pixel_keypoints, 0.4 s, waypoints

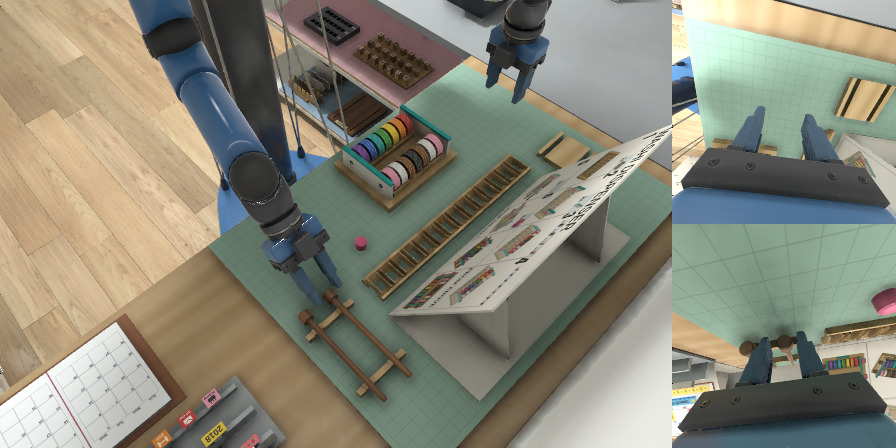R -21 108 881, 47 81 36, 74 -58 34, 36. L 333 -268 1029, 5 56 83, 67 60 -44, 52. Base. Camera 832, -5 -55 -83

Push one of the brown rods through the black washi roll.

R453515505476615505500584505 L682218500 B500500500
